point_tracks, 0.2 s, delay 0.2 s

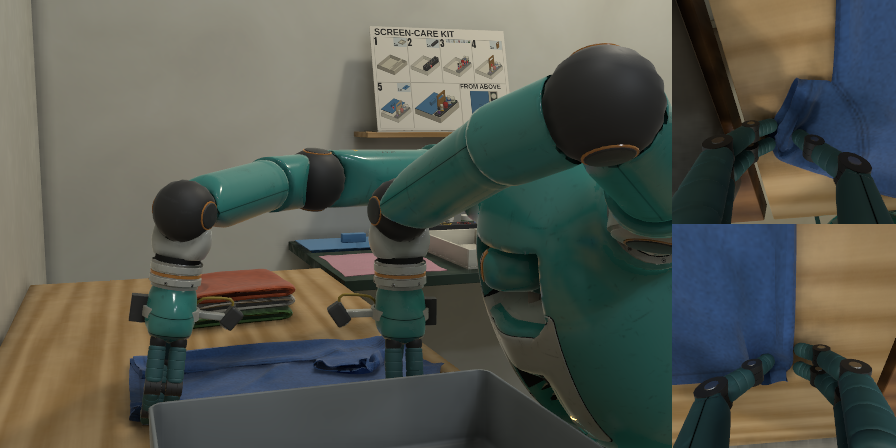R -210 216 874, -15 99 8, 25 11 -96, 20, tips 0 -19 145, 12 19 146, -12 17 146. L 74 217 869, 0 99 11, -6 -11 99, 17, tips 0 18 145, 12 -16 147, -12 -17 147. Base. Camera 357, 0 -99 -14
0: (170.3, 306.9, 0.865)
1: (156.1, 400.7, 0.894)
2: (157.0, 412.7, 0.855)
3: (0.000, -0.019, 0.145)
4: (0.012, 0.019, 0.146)
5: (-0.012, 0.017, 0.146)
10: (398.7, 307.6, 0.856)
11: (395.7, 402.9, 0.887)
12: (400.3, 414.0, 0.851)
13: (0.000, 0.018, 0.145)
14: (0.012, -0.016, 0.147)
15: (-0.012, -0.017, 0.147)
base: (0.000, 0.000, 0.000)

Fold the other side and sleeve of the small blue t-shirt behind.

0: (169.9, 306.6, 0.870)
1: (156.0, 401.8, 0.892)
2: (156.6, 410.1, 0.865)
3: (0.000, -0.013, 0.145)
4: (0.012, 0.013, 0.146)
5: (-0.012, 0.009, 0.147)
10: (398.1, 306.2, 0.861)
11: (396.1, 403.2, 0.885)
12: (398.8, 409.9, 0.863)
13: (0.000, 0.011, 0.145)
14: (0.012, -0.006, 0.146)
15: (-0.012, -0.009, 0.147)
